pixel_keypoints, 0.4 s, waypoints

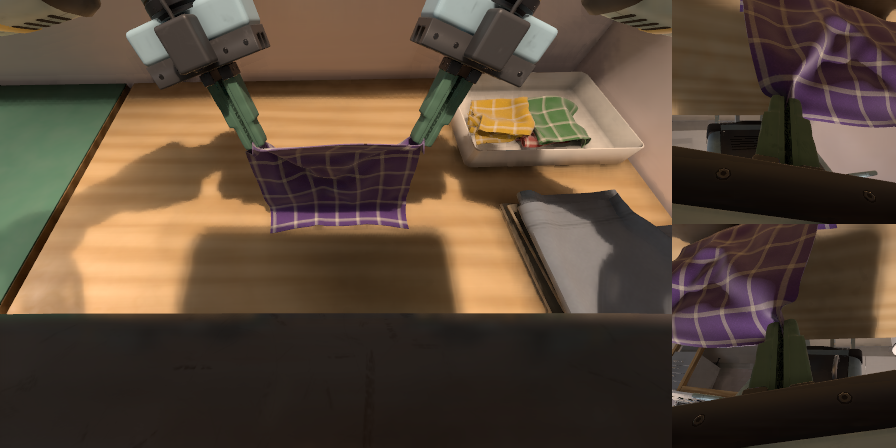R 105 -108 301, -32 73 60, 95 24 21, 2. L -100 -105 304, 30 75 60, 95 -23 -19, 2. Base. Head 0 62. Camera 1221, 0 -47 -88

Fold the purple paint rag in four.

R633201681571355654582361649 L375209677431361654421367650 B500500500
